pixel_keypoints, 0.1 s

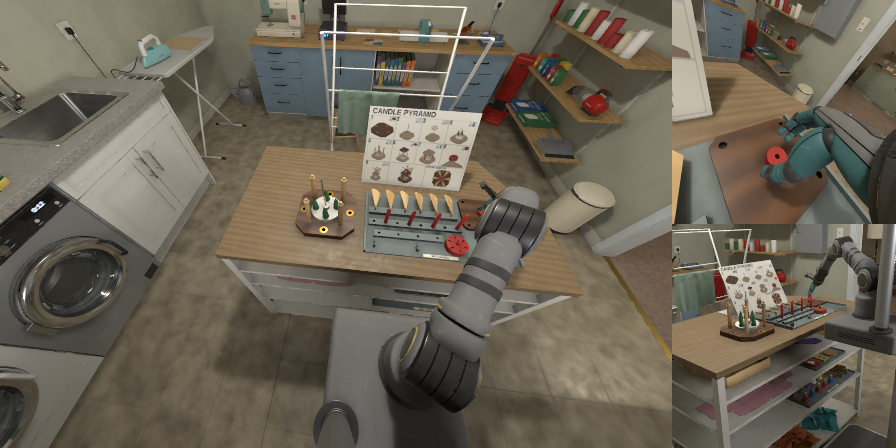R 558 -65 838, -16 26 95, 91 -33 24, 46, tips 13 10 104, 20 69 105, 5 69 105. Base. Camera 709, 0 -58 -81

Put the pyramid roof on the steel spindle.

R677459511642480512654473508t500500500i500499500m500500500 B500500500
